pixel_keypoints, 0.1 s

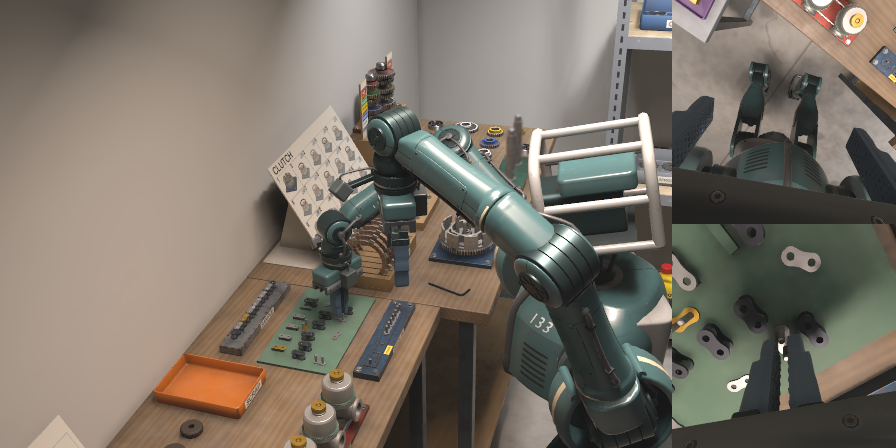R 9 189 1955, 6 87 49, 70 -39 60, 8. L 94 51 1347, 6 87 48, -4 -48 88, 110. Base. Camera 1140, -6 -87 -48

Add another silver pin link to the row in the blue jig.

R500557500500628501506622499 B500500500
